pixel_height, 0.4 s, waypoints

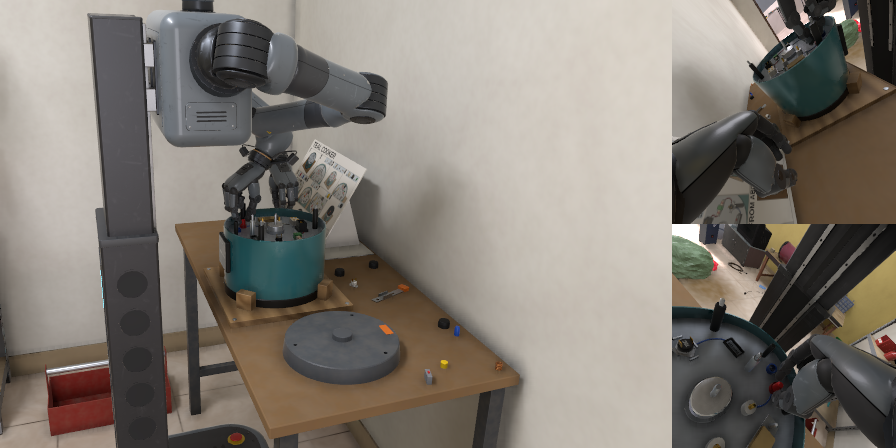R -210 496 1450, 1 100 0, -80 1 -60, 5, tips 16 31 123, 25 62 125, 6 44 72, -13 40 64. L -137 550 1702, 0 100 0, -52 0 85, 22, tips 17 -28 123, 25 -66 124, 6 -66 124, -13 -41 67. Base. Camera 682, 1 33 94, 100 -5 0

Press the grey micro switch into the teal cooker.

R241192250500500500501t501500500i500500500m500500503r500500503 L279207133500500500501t500500500i500500500m500500500r500500500 B500500500
